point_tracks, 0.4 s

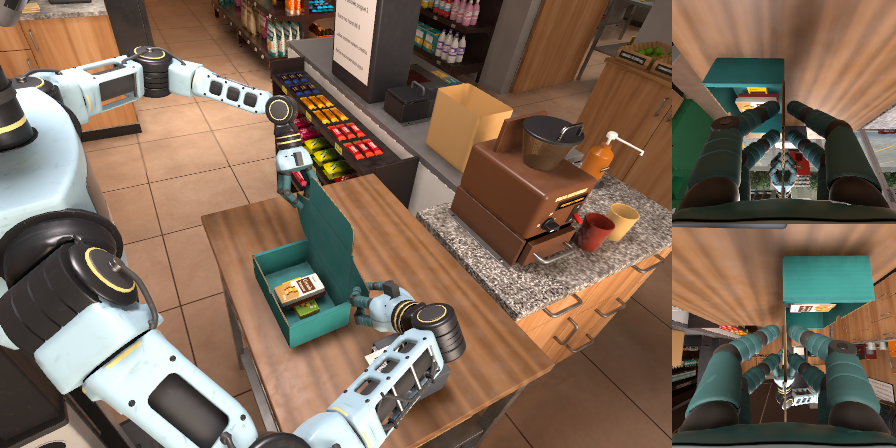R 59 147 794, -43 -7 90, -88 27 -39, 8, tips 19 -12 131, 19 12 131, -19 12 131, -19 -12 131. L -84 -55 979, 18 95 26, 88 -28 38, 7, tips 19 11 131, 19 -12 131, -19 -12 131, -19 12 131. Base. Camera 792, 6 -74 -66
0: (399.1, 313.1, 0.686)
1: (370.7, 294.3, 0.800)
2: (358.8, 299.1, 0.789)
3: (0.019, -0.012, 0.131)
4: (0.019, 0.012, 0.131)
5: (-0.019, 0.012, 0.131)
6: (-0.019, -0.012, 0.131)
10: (290.5, 152.2, 0.947)
11: (305.8, 199.4, 0.984)
12: (295.9, 202.2, 0.973)
13: (0.019, 0.011, 0.131)
14: (0.019, -0.012, 0.131)
15: (-0.019, -0.012, 0.131)
16: (-0.019, 0.012, 0.131)
base: (0.000, 0.000, 0.000)

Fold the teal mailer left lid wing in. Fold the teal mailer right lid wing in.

0: (396.1, 312.1, 0.691)
1: (367.2, 293.9, 0.804)
2: (358.7, 297.3, 0.796)
3: (0.019, -0.005, 0.131)
4: (0.019, 0.006, 0.131)
5: (-0.019, 0.006, 0.131)
6: (-0.019, -0.006, 0.131)
10: (290.4, 152.3, 0.947)
11: (304.6, 199.8, 0.982)
12: (297.1, 201.9, 0.975)
13: (0.019, 0.005, 0.131)
14: (0.019, -0.005, 0.130)
15: (-0.019, -0.004, 0.130)
16: (-0.019, 0.005, 0.130)
